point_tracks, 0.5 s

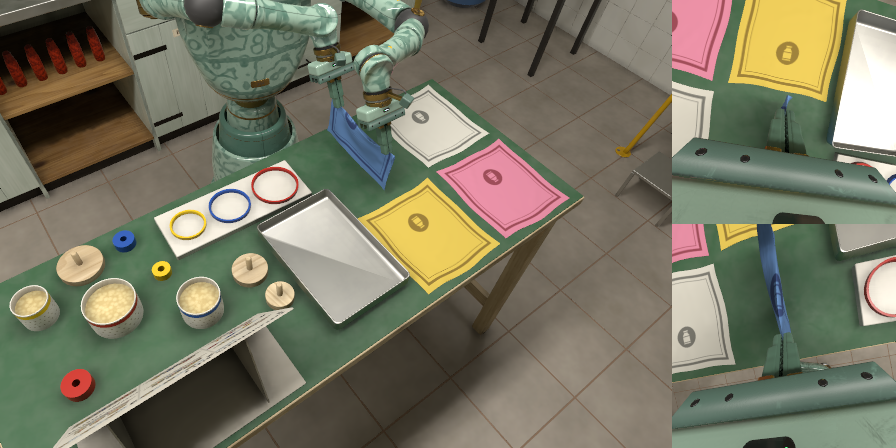R 7 -326 1403, 20 82 53, -80 45 -39, 2. L 126 -189 1308, 19 83 52, -81 43 -39, 2. Base. Camera 1905, 5 -60 -80
0: (328.0, 57.2, 1.340)
1: (340.7, 100.1, 1.407)
2: (334.2, 103.0, 1.399)
10: (378.2, 101.8, 1.246)
11: (382.1, 149.2, 1.304)
12: (388.8, 145.9, 1.312)
base: (0.000, 0.000, 0.000)

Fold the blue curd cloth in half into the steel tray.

0: (328.2, 57.5, 1.339)
1: (340.7, 100.4, 1.407)
2: (334.5, 103.2, 1.399)
10: (378.4, 102.2, 1.246)
11: (382.4, 149.4, 1.304)
12: (388.8, 146.3, 1.312)
base: (0.023, -0.011, 0.000)
